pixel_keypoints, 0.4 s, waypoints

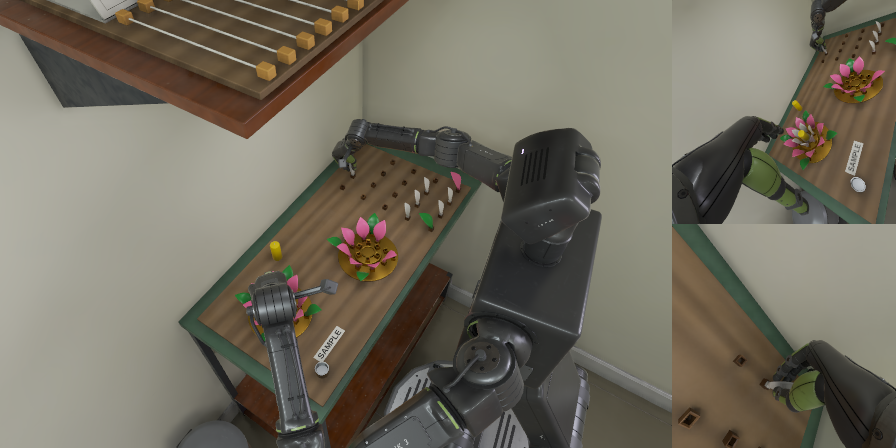R 51 -198 1613, 38 46 80, -81 -25 53, 3, tips 15 35 125, 24 54 126, 6 53 126, -10 40 66, -21 39 60. L -113 178 996, 4 63 78, 31 73 -61, 96, tips 15 12 123, 21 -106 124, 4 -106 125, -13 -107 122, -28 -104 102. Base. Camera 1192, -4 -63 -78

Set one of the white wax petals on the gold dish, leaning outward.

R501381499515413501512412498t502514495i498495498m499493496r500500497l501500497 Lt500500500 B500500500
